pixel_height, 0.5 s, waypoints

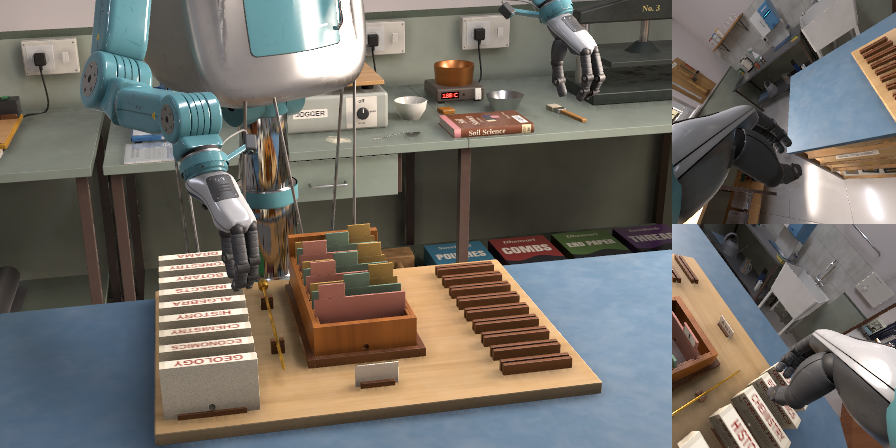R -144 517 1176, 0 100 1, 45 1 -89, 25, tips 15 27 125, 21 66 125, 4 67 125. L 423 409 1728, 0 100 0, -63 0 78, 29, tips 15 -25 124, 21 -69 125, 4 -69 125. Base. Camera 690, -1 36 93, 100 3 0

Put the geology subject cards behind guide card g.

R181331135499532500501t500499499i500500500m500500500 L571091281t500500500i500500500m500500500 B500500500
